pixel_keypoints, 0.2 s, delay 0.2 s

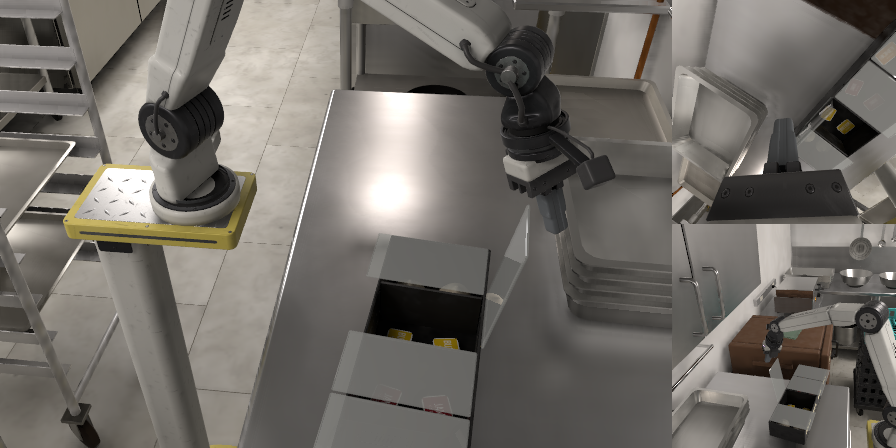R 244 -4 746, 33 83 45, -85 47 -22, 0. Camera 1640, -1 -77 -63

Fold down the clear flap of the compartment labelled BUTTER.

R658379537689509534673523533
